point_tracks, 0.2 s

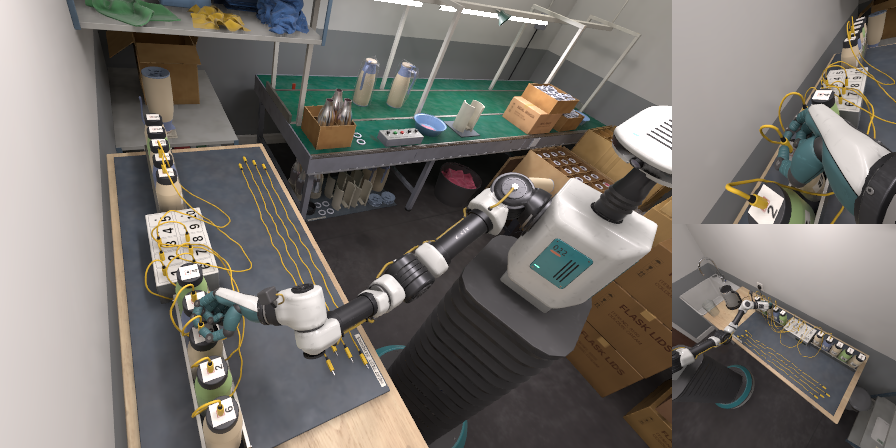R -271 209 661, -75 65 -10, -62 -64 46, 0, tips 17 37 105, 19 56 107, 7 43 68, -10 40 61, -21 40 55. Base. Camera 870, 21 -70 -68
0: (243.2, 289.1, 0.673)
1: (197.4, 334.9, 0.656)
2: (193.0, 326.8, 0.666)
3: (0.017, 0.037, 0.105)
4: (0.019, 0.056, 0.107)
5: (0.007, 0.043, 0.068)
6: (-0.010, 0.040, 0.061)
7: (-0.021, 0.040, 0.055)
base: (0.000, 0.000, 0.000)

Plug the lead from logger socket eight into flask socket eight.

0: (243.3, 288.9, 0.673)
1: (197.5, 334.7, 0.656)
2: (193.1, 326.6, 0.666)
3: (0.019, 0.047, 0.100)
4: (0.021, 0.044, 0.100)
5: (0.007, 0.043, 0.065)
6: (-0.010, 0.041, 0.058)
7: (-0.021, 0.040, 0.053)
